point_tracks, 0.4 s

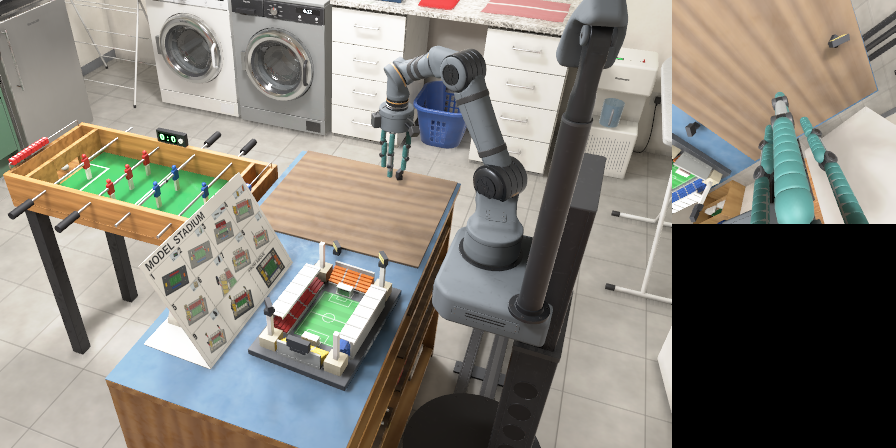R 171 -172 1944, -1 81 58, 27 -56 78, 54. Base. Camera 1173, 1 -80 -60
0: (394.1, 130.3, 1.874)
1: (389.0, 172.0, 1.915)
2: (394.0, 160.1, 1.973)
base: (0.000, 0.000, 0.000)

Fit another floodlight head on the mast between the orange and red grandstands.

0: (399.5, 124.7, 1.968)
1: (389.4, 162.9, 2.018)
2: (404.1, 154.4, 2.061)
